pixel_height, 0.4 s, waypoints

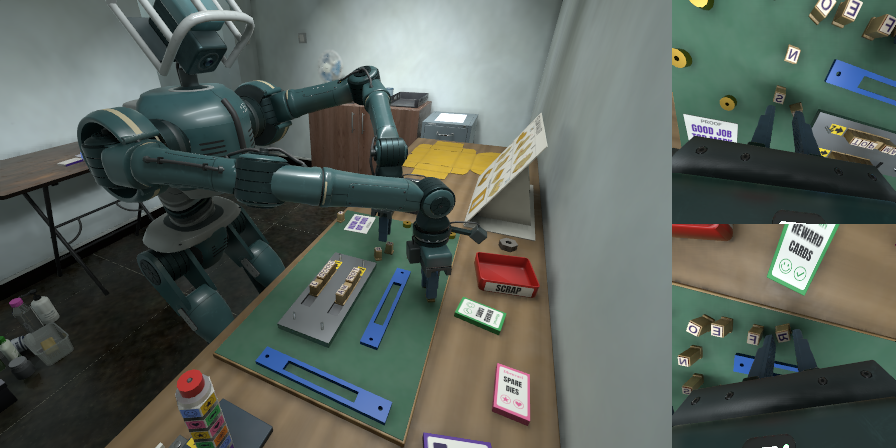R 185 462 517, 9 100 -1, 3 -1 -100, 26. L 113 433 686, 0 100 0, -37 0 -93, 26. Base. Camera 511, -1 51 86, 100 2 0

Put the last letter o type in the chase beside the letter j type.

R428288042500500500500 B500500500
